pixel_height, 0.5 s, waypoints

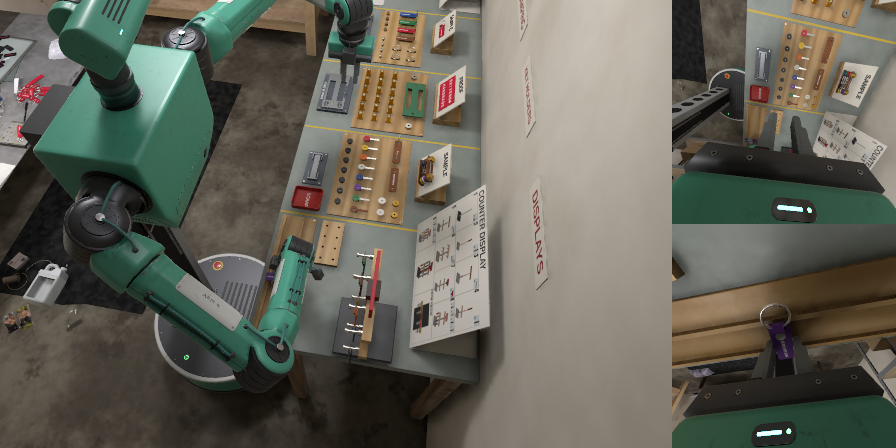R -171 1269 583, -37 93 6, -17 0 -99, 26. L 44 838 977, -1 100 0, 99 1 -17, 21. Base. Camera 1299, 1 85 52, 100 -1 0

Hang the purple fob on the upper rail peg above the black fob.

R280278081496500477474 L349076461500500500500 B500500500
